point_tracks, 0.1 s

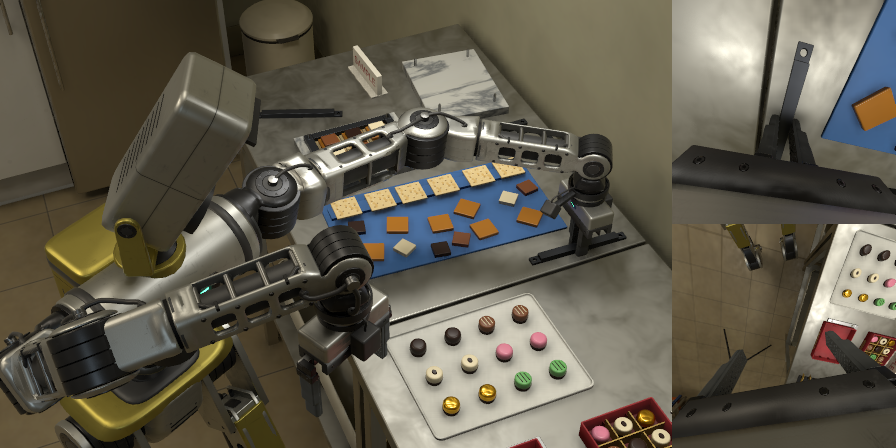R 14 191 1270, 4 72 69, 68 -53 51, 110. L 441 38 1842, 4 72 69, -32 -64 69, 15. Base. Camera 1329, -4 -72 -69
0: (342.6, 311.6, 1.188)
1: (310.4, 407.1, 1.237)
2: (380.5, 344.6, 1.303)
10: (585.8, 195.0, 1.760)
11: (572.8, 237.7, 1.854)
12: (582.2, 250.4, 1.830)
base: (0.000, 0.000, 0.000)

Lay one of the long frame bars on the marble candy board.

0: (343.4, 311.4, 1.188)
1: (311.1, 406.9, 1.237)
2: (381.2, 344.4, 1.304)
10: (585.7, 195.7, 1.761)
11: (574.7, 241.2, 1.851)
12: (580.0, 248.4, 1.837)
